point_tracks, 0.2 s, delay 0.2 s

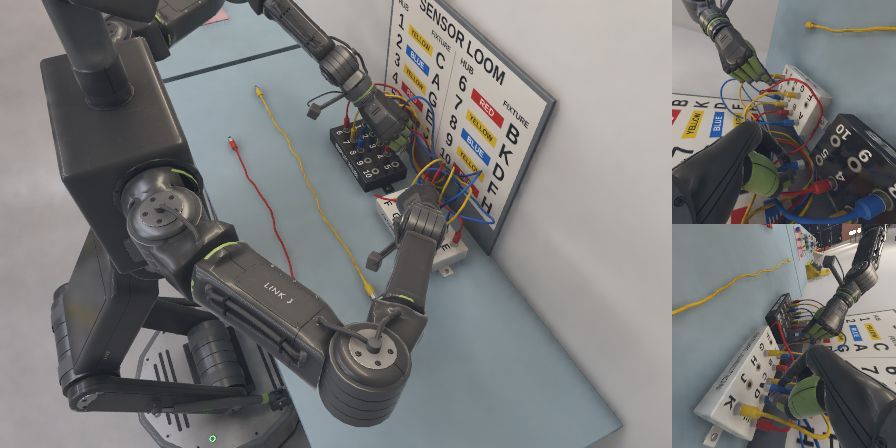R 182 -7 1010, 53 27 81, -40 -76 52, 2, tips 20 34 125, 16 59 126, 7 45 64, -10 43 57, -22 42 52. L 141 -178 1139, 52 29 80, -43 -73 54, 3, tips 17 -33 124, 16 -58 126, 7 -45 63, -10 -43 56, -22 -41 51. Base. Camera 896, 0 -61 -79
0: (401.6, 201.0, 0.913)
1: (430.0, 223.8, 1.004)
2: (424.5, 215.4, 1.015)
3: (0.020, 0.034, 0.125)
4: (0.016, 0.059, 0.126)
5: (0.007, 0.045, 0.064)
6: (-0.010, 0.043, 0.057)
7: (-0.022, 0.042, 0.052)
10: (373.5, 118.9, 1.042)
11: (395.9, 139.7, 1.145)
12: (400.9, 146.3, 1.133)
13: (0.017, -0.033, 0.124)
14: (0.016, -0.058, 0.126)
15: (0.007, -0.045, 0.063)
16: (-0.010, -0.043, 0.056)
17: (-0.022, -0.041, 0.051)
base: (0.000, 0.000, 0.000)

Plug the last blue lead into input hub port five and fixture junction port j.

0: (400.9, 206.4, 0.923)
1: (428.6, 227.5, 1.016)
2: (423.7, 219.9, 1.026)
3: (0.019, 0.042, 0.123)
4: (0.017, 0.052, 0.124)
5: (0.006, 0.045, 0.065)
6: (-0.010, 0.043, 0.058)
7: (-0.021, 0.041, 0.053)
10: (373.3, 123.8, 1.054)
11: (395.8, 144.6, 1.155)
12: (400.1, 150.3, 1.145)
13: (0.016, -0.040, 0.122)
14: (0.017, -0.051, 0.124)
15: (0.007, -0.045, 0.065)
16: (-0.010, -0.042, 0.058)
17: (-0.022, -0.041, 0.053)
